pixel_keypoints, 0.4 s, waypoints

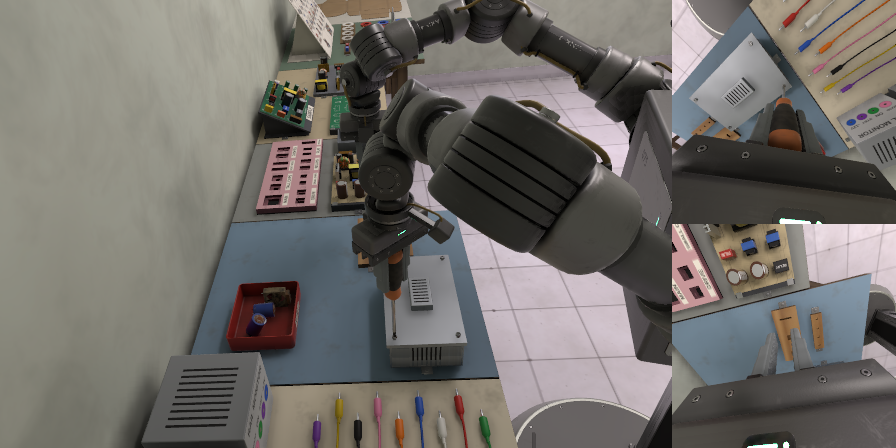R 74 -141 1172, 9 79 61, 100 -5 -8, 20. L 89 85 799, 9 79 61, -79 43 -43, 29. Camera 782, -10 -79 -61

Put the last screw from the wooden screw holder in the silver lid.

R528337500522408500539407500 L553492502548580519561582486
